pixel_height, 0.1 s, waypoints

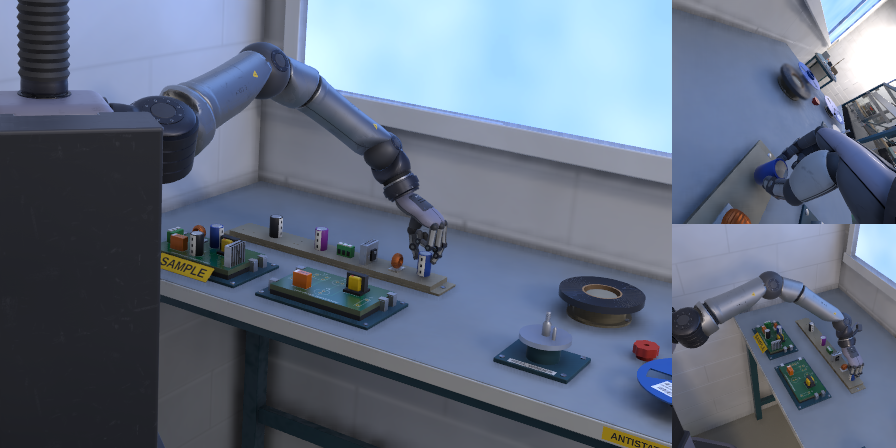R 201 660 1867, 0 100 0, 84 0 -54, 11, tips 13 22 104, 13 55 105, 6 37 59, -9 34 53. Base. Camera 715, 2 31 95, 100 -6 0

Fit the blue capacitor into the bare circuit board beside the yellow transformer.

R403233100500449500489t501511497i501489497m500500496r500500498 B500500500
